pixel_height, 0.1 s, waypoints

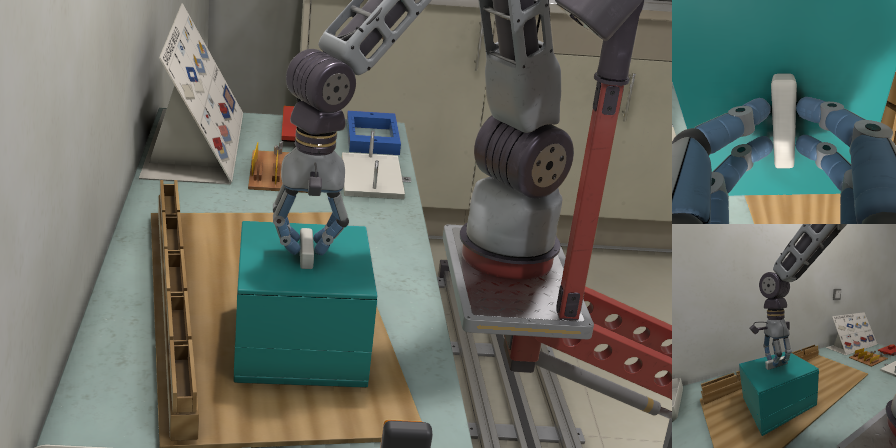R 12 751 1512, -1 100 -1, -100 -1 -7, 21, tips 19 -18 146, 18 18 146, -18 18 146, -18 -18 146. Base. Camera 946, 3 43 90, 100 -7 0

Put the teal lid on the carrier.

R308217231500500499522t500488501i500512500m500513500r500487501 B500500500
